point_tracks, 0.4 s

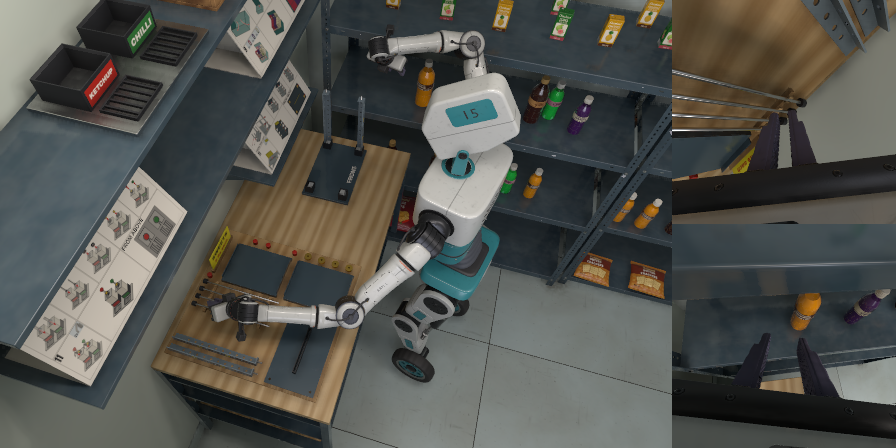R 220 -564 1975, 33 0 95, 86 42 -29, 40. L -410 265 1811, -58 2 81, -79 24 -57, 14. Base. Camera 1727, -1 -55 -83
0: (387.6, 59.5, 1.861)
1: (388.0, 66.0, 1.984)
2: (402.6, 71.5, 1.966)
10: (227.8, 306.0, 1.713)
11: (208.2, 303.7, 1.801)
12: (217.5, 300.5, 1.820)
base: (0.000, 0.000, 0.000)

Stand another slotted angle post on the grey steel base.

0: (387.6, 59.5, 1.861)
1: (388.1, 66.0, 1.984)
2: (402.6, 71.5, 1.966)
10: (227.8, 311.0, 1.699)
11: (209.3, 307.6, 1.790)
12: (219.0, 307.3, 1.809)
